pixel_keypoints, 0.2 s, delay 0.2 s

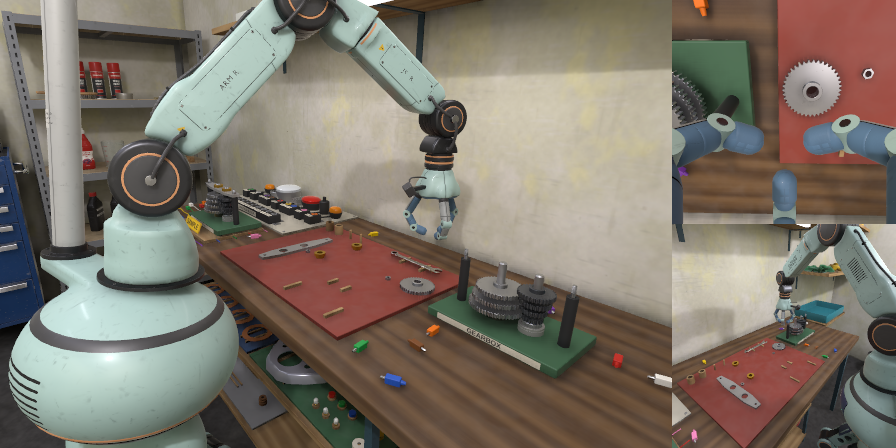R 216 25 897, 0 96 29, -14 -29 95, 32, tips 0 -24 133, 21 12 133, -21 12 133. Base. Camera 1246, 1 -95 -30

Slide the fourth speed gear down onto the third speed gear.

R585484552586565549578550553t500499500i500500500m500500500 B500500500
